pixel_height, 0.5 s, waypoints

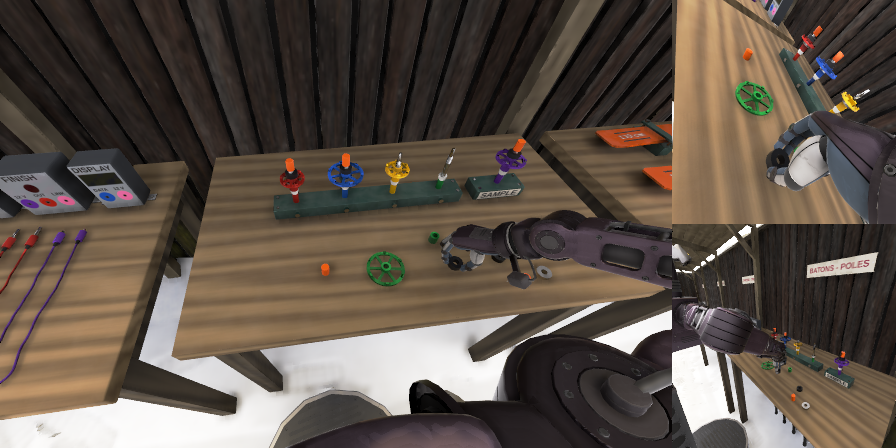R 253 505 293, 0 100 0, -74 0 68, 22, tips 13 20 104, 20 53 105, 5 55 105, -8 34 49, -18 33 45. Base. Camera 561, 0 79 62, 100 0 0

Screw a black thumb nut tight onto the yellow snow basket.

R434207126500489500485t501517495i499492498m500493498r500501498l500501499 B500500500
